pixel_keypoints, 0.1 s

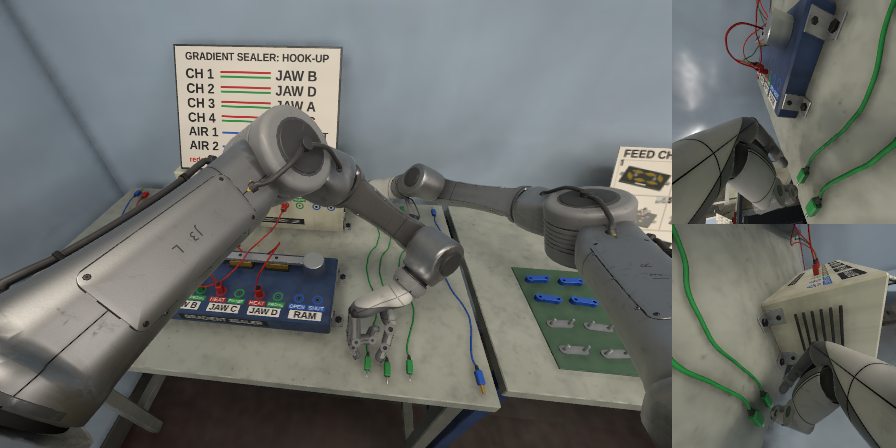R 131 -70 901, 13 16 98, -98 -13 15, 9, tips 16 33 134, 17 68 136, 7 47 80, -10 44 72. L 62 249 540, -7 100 3, 99 7 -8, 15, tips 15 -29 134, 16 -73 136, 7 -47 80, -11 -44 71. Base. Head 0 41. Camera 583, 0 -75 -66

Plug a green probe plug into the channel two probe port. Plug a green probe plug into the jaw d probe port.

R540458513545472511533471512t500500500i500501500m500500500r500500500 L536606518538696520524693520t500500500i499500499m500500500r500500500 B500500500
